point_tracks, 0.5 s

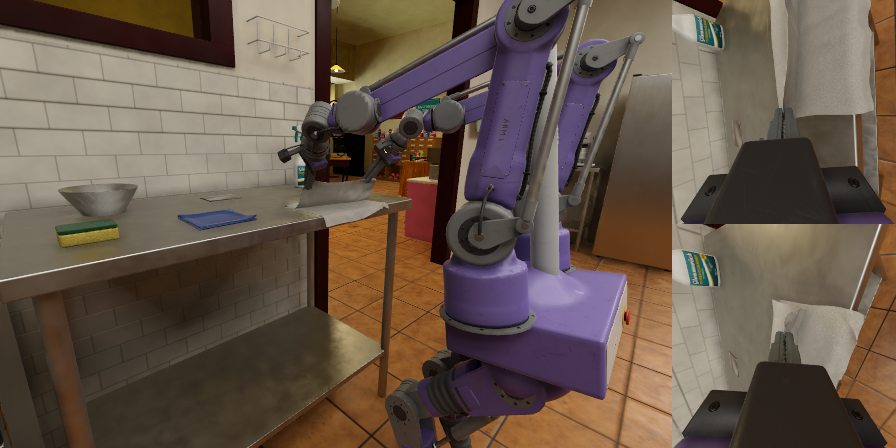R 105 -154 1076, -49 58 65, 50 80 -33, 2. L -82 -116 919, -19 48 86, 50 80 -33, 2. Camera 1102, 2 -97 -25
0: (386.9, 152.1, 0.997)
1: (364.2, 175.3, 1.079)
2: (367.6, 180.1, 1.072)
10: (312.0, 156.1, 0.816)
11: (308.7, 186.1, 0.916)
12: (305.1, 180.5, 0.923)

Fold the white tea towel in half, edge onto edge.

0: (402.5, 172.5, 0.969)
1: (375.3, 189.5, 1.055)
2: (377.9, 194.7, 1.051)
10: (326.7, 180.2, 0.792)
11: (318.0, 202.7, 0.898)
12: (315.2, 196.6, 0.902)
